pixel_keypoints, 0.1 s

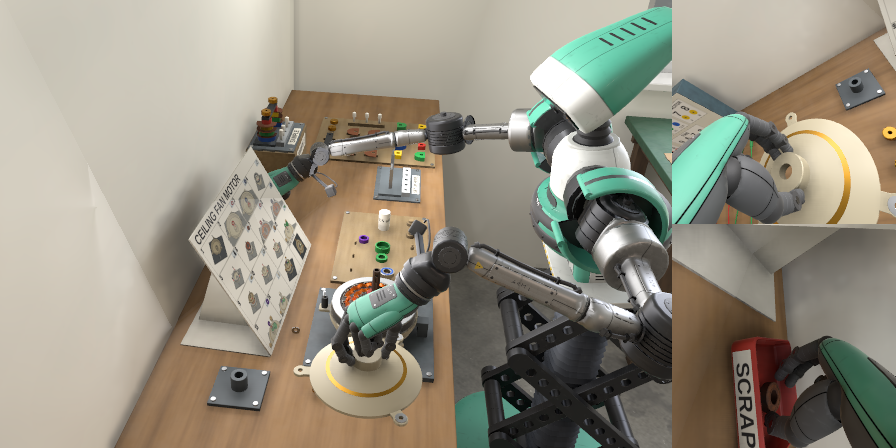R -196 -37 1801, -45 55 70, -71 26 -66, 36, tips 15 21 124, 23 72 126, 6 72 125, -10 41 64, -22 40 57. L 49 200 1031, -3 86 51, 99 -5 14, 39, tips 15 -20 124, 24 -73 126, 6 -74 125, -10 -43 56, -22 -42 51. Base. Camera 926, 3 -85 -52

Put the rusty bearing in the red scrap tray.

R446431495t500500500i500500500m500500500r500500502l500500501 L535596499544687498517690500t501479495i499510498m500511497r500500500l500500500 B500500500
